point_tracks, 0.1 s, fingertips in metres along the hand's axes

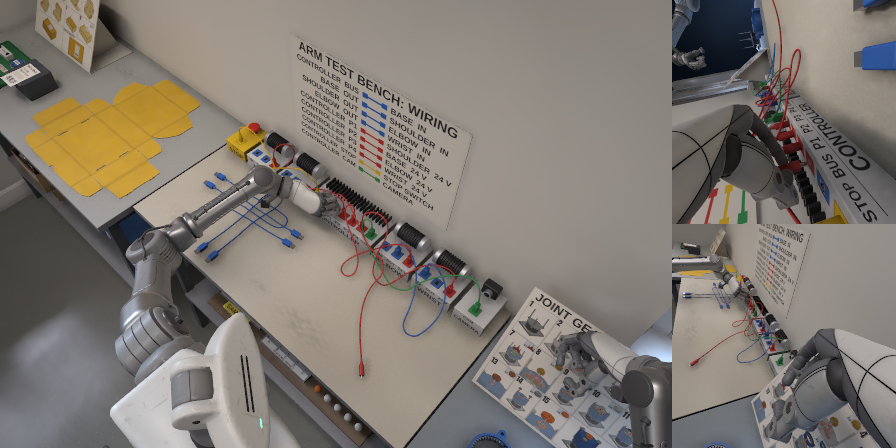R 416 273 969, -34 60 73, -8 -79 61, 10, tips 17 32 122, 18 69 123, 7 47 80, -11 43 71. L -1 -64 1531, 73 -12 67, -58 -62 52, 0, tips 18 -40 122, 19 -61 123, 7 -49 67, -12 -47 60. Base. Camera 2058, 0 -61 -79
0: (608.8, 343.6, 0.882)
1: (564.6, 379.8, 0.960)
2: (558.9, 364.0, 0.979)
3 thumb: (0.017, 0.032, 0.122)
4 index: (0.018, 0.069, 0.123)
5 middle: (0.007, 0.047, 0.080)
6 ring: (-0.011, 0.043, 0.071)
10: (302.8, 204.7, 1.451)
11: (332.8, 198.7, 1.537)
12: (336.8, 202.9, 1.526)
13 thumb: (0.018, -0.040, 0.122)
14 index: (0.019, -0.061, 0.123)
15 middle: (0.007, -0.049, 0.067)
16 ring: (-0.012, -0.047, 0.060)
base: (0.000, 0.000, 0.000)

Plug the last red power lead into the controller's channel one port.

0: (608.7, 343.6, 0.882)
1: (564.5, 379.8, 0.960)
2: (558.9, 364.0, 0.978)
10: (302.7, 205.6, 1.453)
11: (332.6, 199.5, 1.539)
12: (336.6, 203.7, 1.529)
13 thumb: (0.019, -0.054, 0.116)
14 index: (0.021, -0.049, 0.117)
15 middle: (0.007, -0.049, 0.066)
16 ring: (-0.012, -0.047, 0.059)
